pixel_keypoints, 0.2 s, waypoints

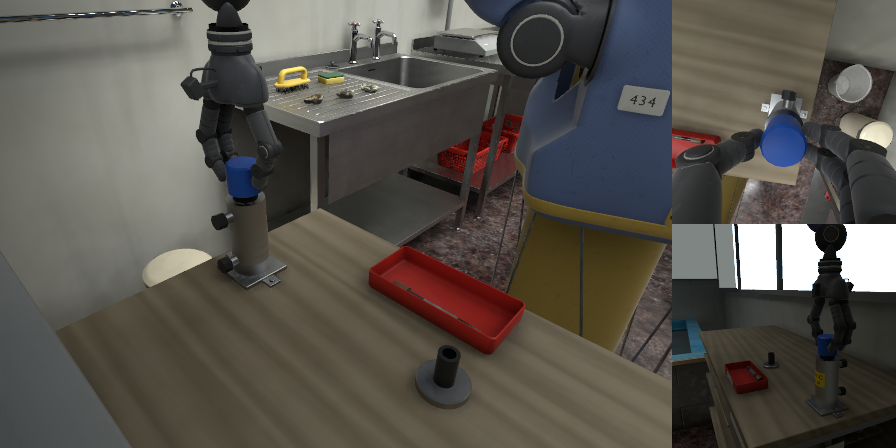R -147 -85 689, -1 86 50, -79 -32 52, 46, tips 0 -36 177, 15 33 178, -15 32 178. Base. Camera 474, 2 -86 -51

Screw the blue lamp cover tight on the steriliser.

R399304499415426503398412496t500522493i500485495m500486496 B500500500
